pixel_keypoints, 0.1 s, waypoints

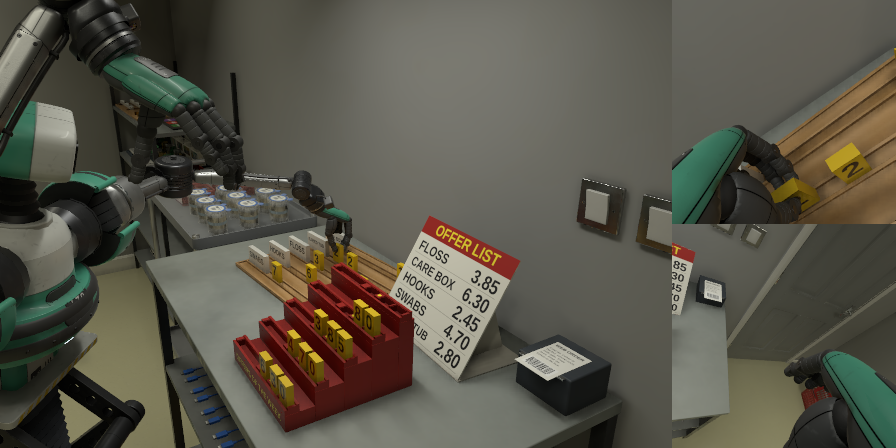R -171 -56 640, 1 94 33, 99 2 -11, 96, tips 15 -12 123, 21 106 124, 4 106 125, -13 107 122, -28 104 102. L 8 63 1591, 2 94 34, -83 20 -52, 9, tips 15 -33 124, 24 -58 125, 6 -58 126, -10 -40 62, -21 -39 56. Base. Camera 660, -1 -94 -34

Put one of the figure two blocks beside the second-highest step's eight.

R338262499302424500399426500 L499460477497522480503520477t501486496i499506498m499507497r500500497l500500498 B500500500
